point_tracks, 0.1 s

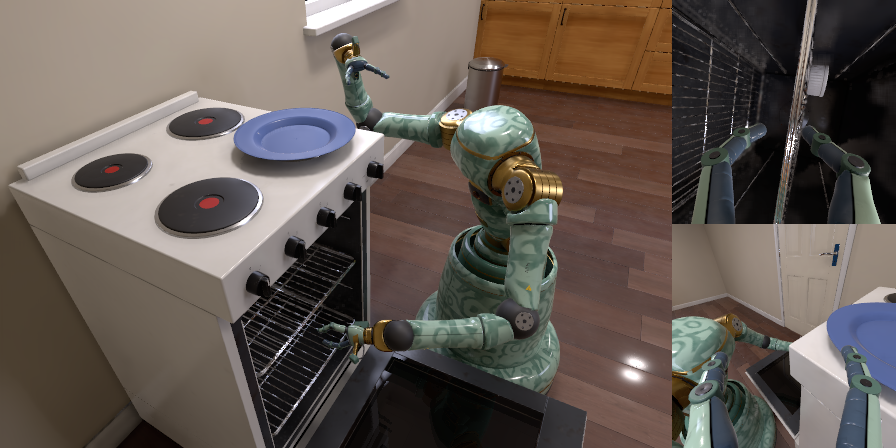R 75 -349 1048, 32 71 -63, -95 23 -22, 83, tips 0 -50 96, 0 49 97. L -26 255 987, -94 10 34, -28 -80 -54, 27, tips 0 19 96, 0 -19 97. Camera 783, -5 -80 -59
0: (349.1, 54.8, 1.124)
1: (385.8, 74.9, 1.060)
2: (345.9, 81.5, 1.037)
3: (0.000, -0.050, 0.096)
4: (0.000, 0.049, 0.097)
10: (374.7, 334.8, 0.947)
11: (320.4, 328.7, 0.974)
12: (326.4, 342.2, 1.000)
13: (0.000, 0.019, 0.096)
14: (0.000, -0.019, 0.097)

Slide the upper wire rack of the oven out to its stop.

0: (349.0, 54.9, 1.124)
1: (385.7, 75.0, 1.060)
2: (345.8, 81.5, 1.037)
10: (362.6, 330.9, 0.958)
11: (309.2, 325.0, 0.985)
12: (315.5, 338.5, 1.010)
